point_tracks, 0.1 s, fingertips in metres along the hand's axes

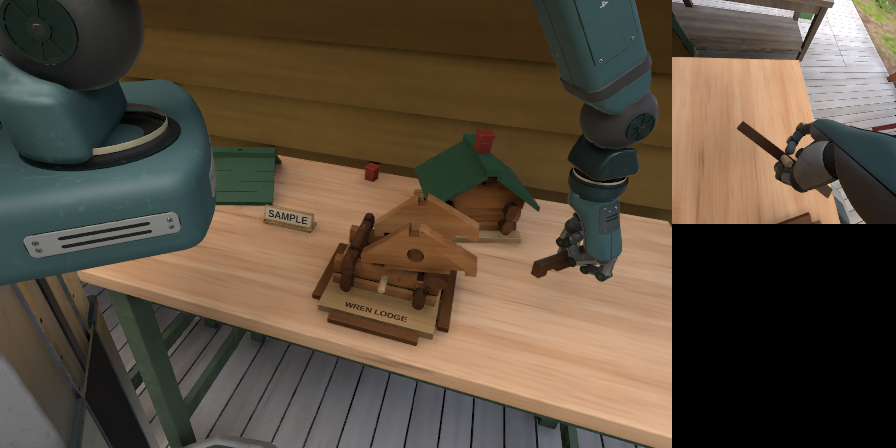R 352 40 648, -14 33 93, 35 90 -27, 0, tips 18 52 119, 23 70 99, 5 41 64. Base. Camera 1375, 2 -82 -57
0: (619.9, 223.3, 0.536)
1: (556.7, 242.9, 0.651)
2: (563.0, 254.6, 0.646)
3 thumb: (0.018, 0.052, 0.119)
4 index: (0.023, 0.070, 0.099)
5 middle: (0.005, 0.041, 0.064)
base: (0.000, 0.000, 0.000)

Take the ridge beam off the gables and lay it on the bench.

0: (615.4, 255.8, 0.559)
1: (557.0, 268.6, 0.674)
2: (562.8, 280.2, 0.669)
3 thumb: (0.019, 0.058, 0.115)
4 index: (0.023, 0.069, 0.099)
